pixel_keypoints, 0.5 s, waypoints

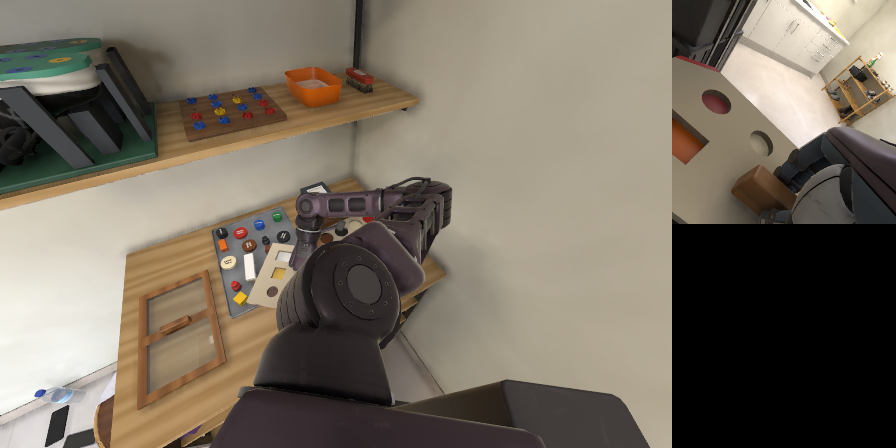R -71 142 622, 0 66 75, -24 73 -64, 11, tips 13 26 104, 20 49 106, 6 50 105, -9 36 47, -19 35 42. Base. Head -83 49. Camera 754, 0 -66 -75

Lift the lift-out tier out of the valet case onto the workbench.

R451576427457605432460615442t504520493i497488495m499493496r500500500l500500500 B500500500
